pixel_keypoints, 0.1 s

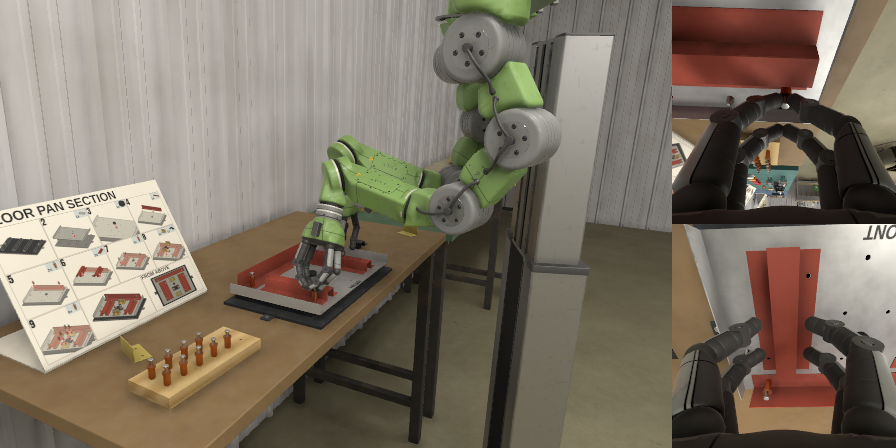R 14 62 1368, -4 96 28, -46 23 -86, 42, tips 19 -29 147, 18 29 146, -18 29 147, -18 -29 147. L -53 134 1124, -23 97 -11, 88 16 -44, 2, tips 18 10 146, 18 -9 147, -18 -6 146, -18 5 146. Base. Camera 1352, 2 -96 -27

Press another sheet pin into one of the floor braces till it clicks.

R506468500508529498499536503i500500500m500500500r500500500 L488517501478596502473594500t500484493i500524488m500520489r500479489 B500500500
